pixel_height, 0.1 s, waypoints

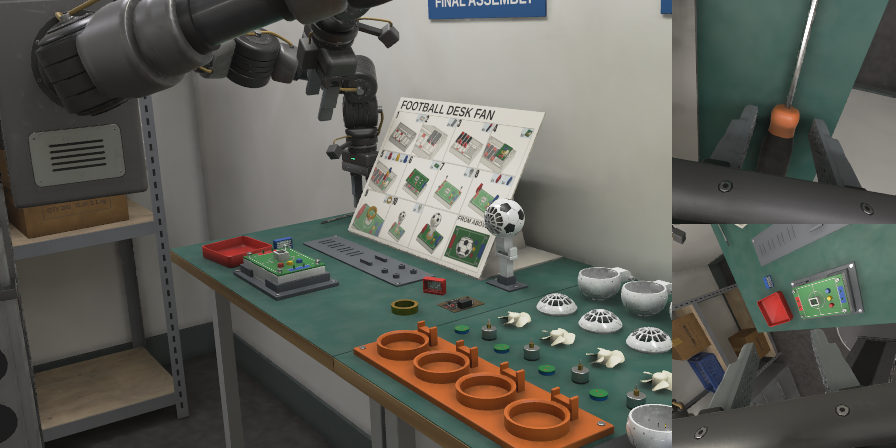R -35 148 1327, -22 80 56, 29 60 -75, 50. L 38 440 1833, 0 100 0, -49 0 87, 50. Base. Camera 469, -2 25 97, 100 6 0

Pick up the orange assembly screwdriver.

R318099321500500499500 L365209015500500500466 B500500501
